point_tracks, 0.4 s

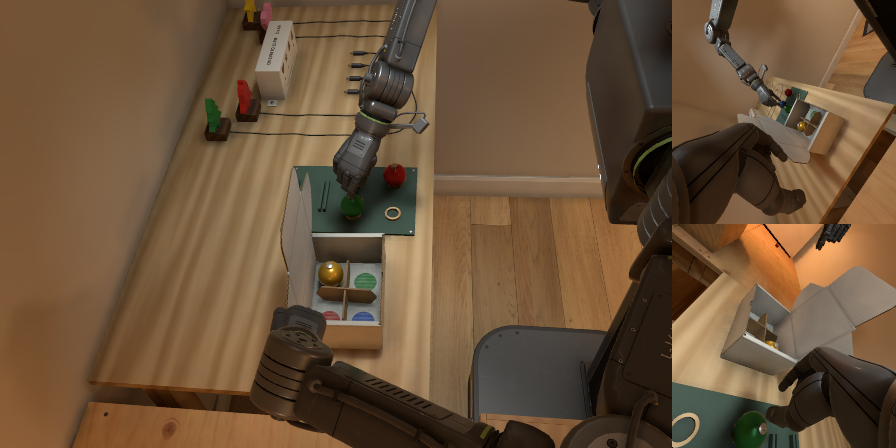R 40 -66 1161, -5 58 81, -55 66 -51, 11, tips 12 22 105, 13 56 105, 6 36 62, -9 34 55, -18 33 50. L -49 168 800, -24 53 81, -24 78 -58, 24, tips 13 -14 104, 13 -65 105, 5 -36 62, -9 -34 56, -18 -32 50. Base. Camera 983, -10 -62 -78
0: (361.7, 143.4, 1.064)
1: (360.9, 182.2, 1.169)
2: (351.9, 192.9, 1.153)
3: (0.012, 0.022, 0.105)
4: (0.013, 0.056, 0.105)
5: (0.006, 0.036, 0.062)
6: (-0.009, 0.034, 0.055)
7: (-0.018, 0.033, 0.050)
10: (316.9, 314.9, 0.702)
11: (291.9, 369.2, 0.787)
12: (301.5, 338.3, 0.812)
13: (0.013, -0.014, 0.104)
14: (0.013, -0.065, 0.105)
15: (0.005, -0.036, 0.062)
16: (-0.009, -0.034, 0.056)
17: (-0.018, -0.032, 0.050)
base: (0.000, 0.000, 0.000)

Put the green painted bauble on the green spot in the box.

0: (351.2, 149.1, 1.117)
1: (353.9, 186.6, 1.221)
2: (344.9, 196.9, 1.205)
3: (0.013, 0.022, 0.105)
5: (0.006, 0.037, 0.063)
10: (316.5, 315.3, 0.702)
11: (291.6, 369.5, 0.787)
12: (301.2, 338.6, 0.813)
13: (0.014, -0.014, 0.104)
14: (0.014, -0.065, 0.106)
16: (-0.009, -0.033, 0.056)
